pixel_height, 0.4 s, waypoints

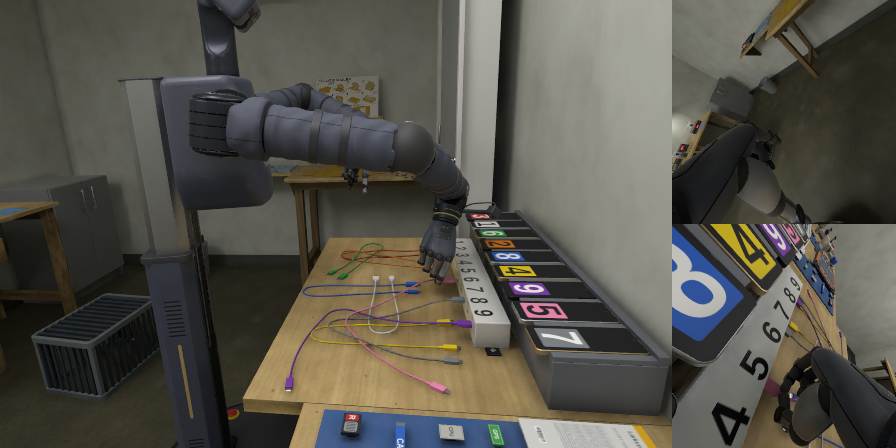R 210 409 902, -21 97 13, -27 6 -96, 0, tips 17 38 107, 19 51 109, 6 46 62, -11 44 56, -22 42 50. L 56 289 1430, -17 98 -8, 43 0 -90, 71, tips 15 12 123, 15 -104 124, 6 -43 74, -10 -40 67, -21 -39 60. Base. Camera 432, -1 28 96, 100 5 0

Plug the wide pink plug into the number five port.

R439281023500500500500t503517489i504484488m500499501r500500500l500500501 L356188144500500500501t500500500i500498500m500500500r500500501l500500500 B500500500
